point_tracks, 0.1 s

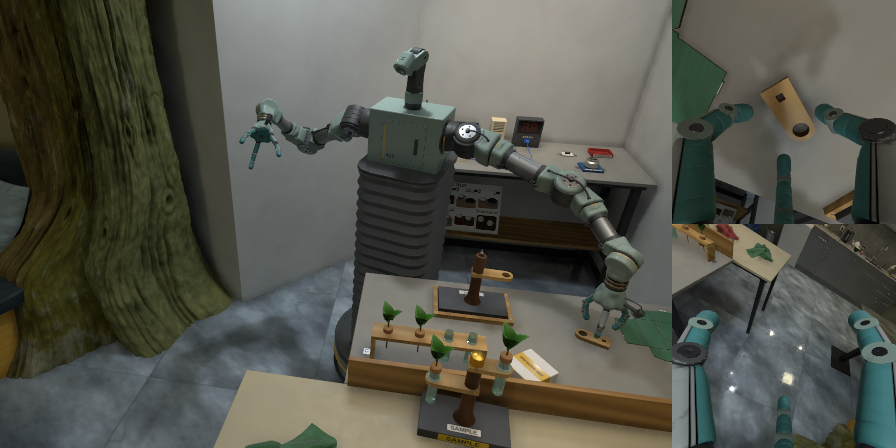R -296 -264 1840, -8 83 -55, -99 -2 12, 142, tips 0 -82 147, 71 41 147, -71 41 147. L 804 309 1488, -1 86 50, -55 42 -73, 75, tips 0 46 146, 40 -23 147, -39 -23 146. Base. Camera 1058, 2 -86 -50
0: (261.5, 129.6, 1.905)
1: (277.5, 152.9, 1.830)
2: (235.5, 152.9, 1.849)
3: (0.000, -0.082, 0.147)
4: (0.071, 0.041, 0.147)
5: (-0.071, 0.041, 0.147)
10: (610.8, 293.1, 1.428)
11: (596.5, 333.4, 1.454)
12: (601.4, 315.6, 1.523)
13: (0.000, 0.046, 0.146)
14: (0.040, -0.023, 0.147)
15: (-0.039, -0.023, 0.146)
base: (0.000, 0.000, 0.000)

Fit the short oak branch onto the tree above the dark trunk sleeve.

10: (610.1, 295.9, 1.433)
11: (595.9, 336.0, 1.458)
12: (600.8, 318.1, 1.528)
